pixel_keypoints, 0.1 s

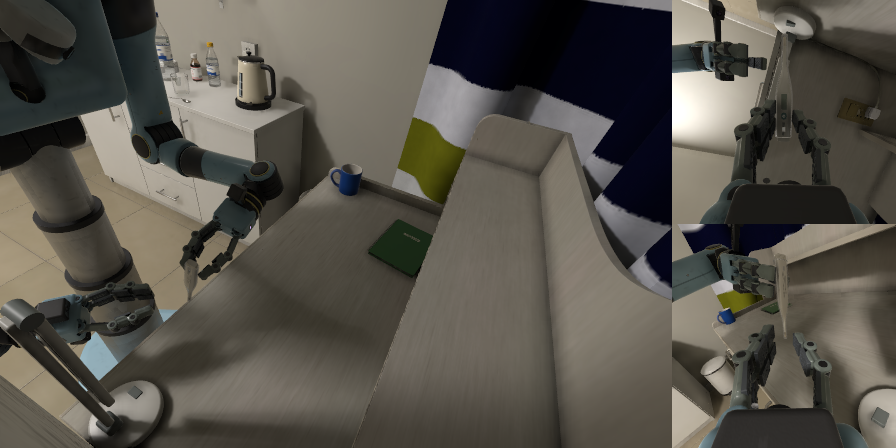R -344 140 556, 91 -17 37, 35 79 -51, 24. L -251 82 547, -43 76 -49, 88 48 -2, 22. Camera 644, 12 -76 -63

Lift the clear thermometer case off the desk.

R230641500 L394496491355573480346563477
